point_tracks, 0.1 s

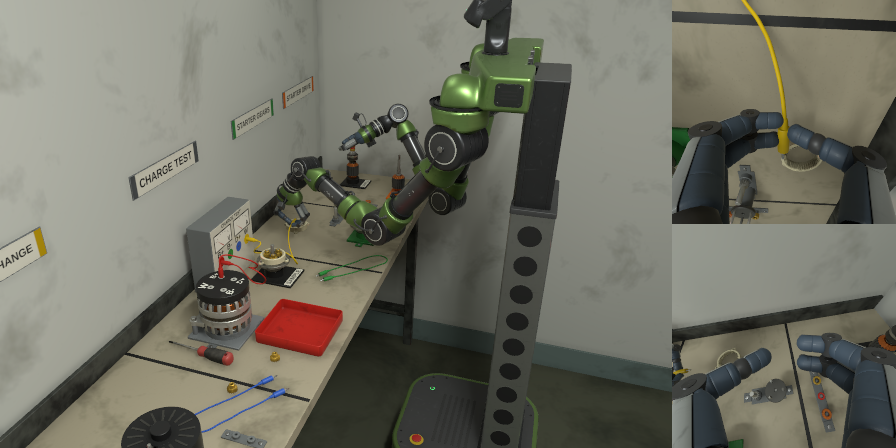R 21 -282 2158, -74 33 58, 44 -41 80, 24, tips 0 -21 129, 12 21 131, -12 20 131. L -149 4 2017, 6 87 49, -92 -14 37, 5, tips 0 12 128, 12 -9 130, -12 -11 130. Base. Camera 964, -2 -90 -44
0: (365.9, 132.9, 2.088)
1: (338.1, 148.5, 2.140)
2: (343.3, 144.8, 2.175)
3: (0.000, -0.021, 0.129)
4: (0.012, 0.021, 0.131)
5: (-0.012, 0.020, 0.131)
10: (288.4, 193.2, 1.958)
11: (288.7, 223.8, 2.021)
12: (295.2, 224.8, 2.012)
13: (0.000, 0.012, 0.128)
14: (0.012, -0.009, 0.130)
15: (-0.012, -0.011, 0.130)
base: (0.000, 0.000, 0.000)

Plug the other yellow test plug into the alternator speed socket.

0: (365.9, 133.0, 2.088)
1: (338.0, 148.5, 2.140)
2: (343.3, 144.8, 2.175)
10: (276.5, 185.9, 1.930)
11: (282.7, 213.4, 2.009)
12: (288.2, 213.2, 2.004)
13: (0.000, 0.003, 0.123)
14: (0.012, -0.003, 0.126)
15: (-0.012, -0.002, 0.126)
